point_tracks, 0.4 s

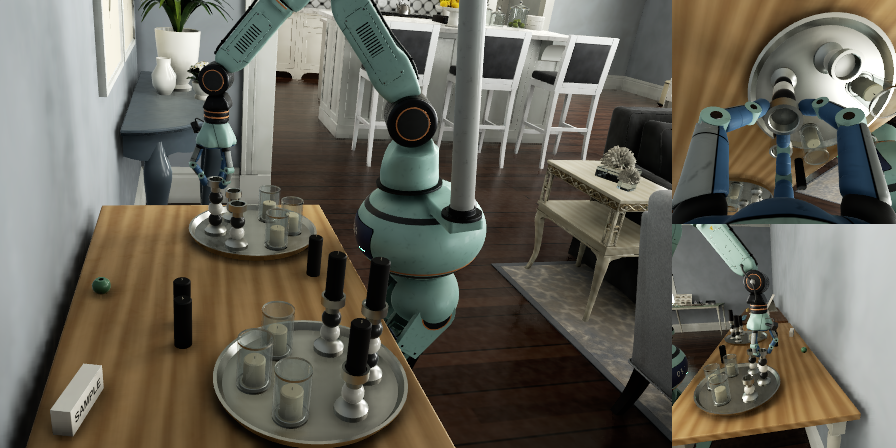R -299 -109 1476, -8 92 39, 96 -3 28, 37, tips 0 -27 146, 23 14 146, -24 13 146. Base. Camera 650, 9 -92 -39
0: (215.3, 132.1, 1.430)
1: (203.3, 179.3, 1.468)
2: (226.7, 179.0, 1.484)
3: (0.000, -0.027, 0.146)
4: (0.023, 0.014, 0.146)
5: (-0.024, 0.013, 0.146)
base: (0.000, 0.000, 0.000)

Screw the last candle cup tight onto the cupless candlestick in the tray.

0: (215.3, 131.9, 1.429)
1: (205.5, 182.2, 1.449)
2: (224.3, 175.8, 1.503)
3: (0.000, -0.032, 0.146)
4: (0.027, 0.016, 0.146)
5: (-0.027, 0.015, 0.146)
